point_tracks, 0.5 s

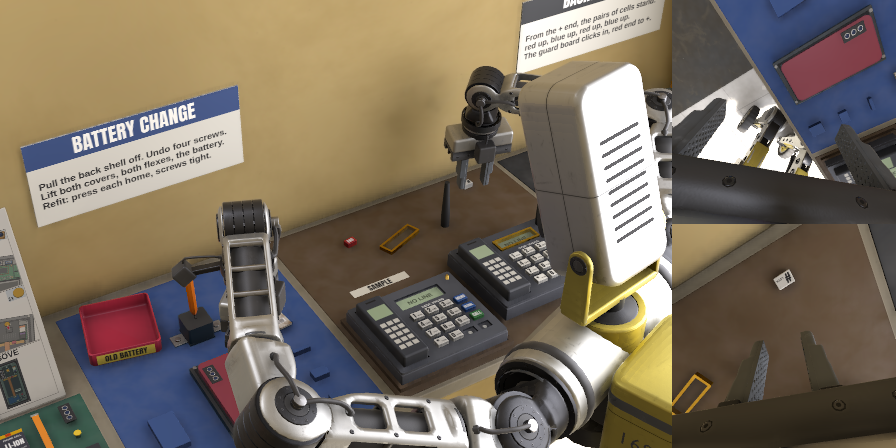R 251 -82 2055, -2 71 70, 97 -17 19, 34. L -112 167 1523, 1 80 60, 23 -59 77, 110. Base. Camera 1235, -1 -80 -60
0: (478.8, 127.7, 1.971)
1: (457.9, 180.5, 2.050)
2: (485.7, 175.8, 2.060)
10: (247.5, 278.4, 1.451)
11: (266.1, 314.8, 1.573)
12: (238.7, 379.5, 1.473)
base: (0.000, 0.000, 0.000)

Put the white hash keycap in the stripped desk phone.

0: (477.0, 119.5, 2.031)
1: (454.9, 172.3, 2.106)
2: (477.6, 163.3, 2.128)
10: (247.5, 278.6, 1.451)
11: (266.2, 315.0, 1.574)
12: (238.8, 379.7, 1.473)
